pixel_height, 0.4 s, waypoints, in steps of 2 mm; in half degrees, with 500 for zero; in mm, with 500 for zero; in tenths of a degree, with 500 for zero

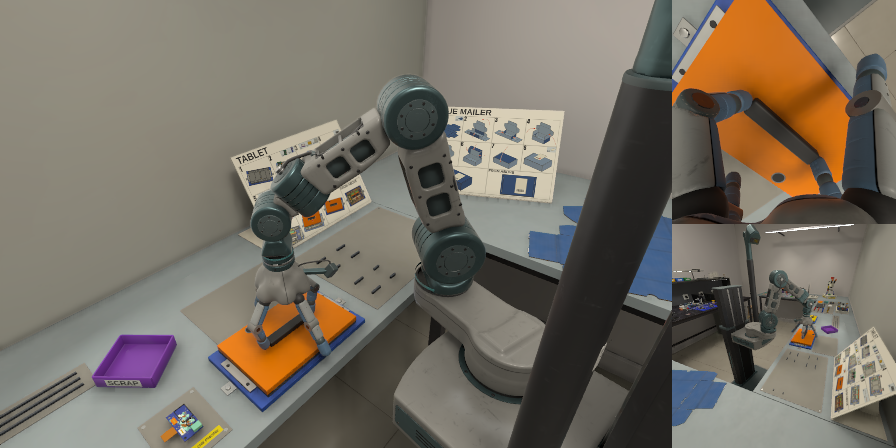R -126 603 606, 0 100 0, -68 0 -73, 104, tips 0 -61 157, 108 0 151, 0 62 158, -99 0 156. Base. Camera 1473, -2 52 86, 100 4 0

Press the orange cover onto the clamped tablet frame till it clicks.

R288326430500499500485t500517498i499500500m500474497r500500500
